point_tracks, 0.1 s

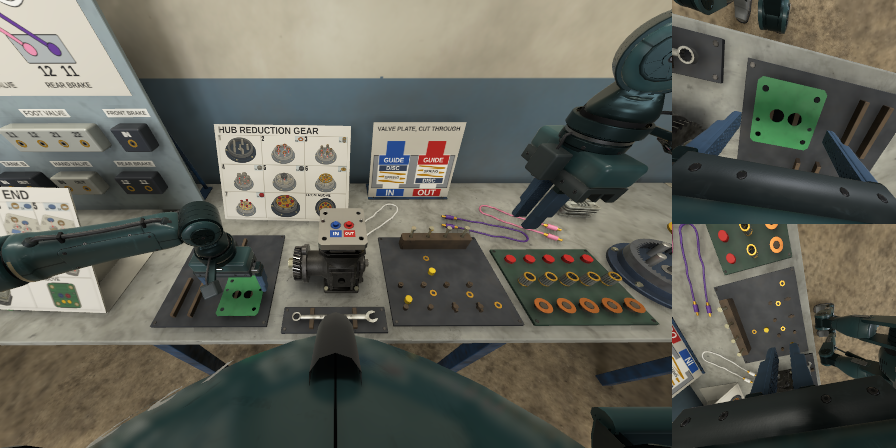R 304 -13 356, 0 70 72, 1 72 -70, 17. L -230 145 529, 0 70 72, -100 0 0, 110. Base. Head 0 46. Camera 1324, 0 -70 -72
0: (588.2, 142.3, 0.270)
1: (520.0, 206.8, 0.369)
2: (534.0, 222.9, 0.343)
10: (219.2, 254.0, 0.443)
11: (210.3, 284.4, 0.529)
12: (265.4, 284.3, 0.529)
base: (0.000, 0.000, 0.000)
head: (-0.002, 0.800)

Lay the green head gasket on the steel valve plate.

0: (588.0, 142.3, 0.270)
1: (520.0, 206.8, 0.369)
2: (534.0, 222.9, 0.343)
10: (221.7, 260.0, 0.456)
11: (212.4, 289.0, 0.541)
12: (266.4, 288.6, 0.543)
head: (-0.003, 0.798)
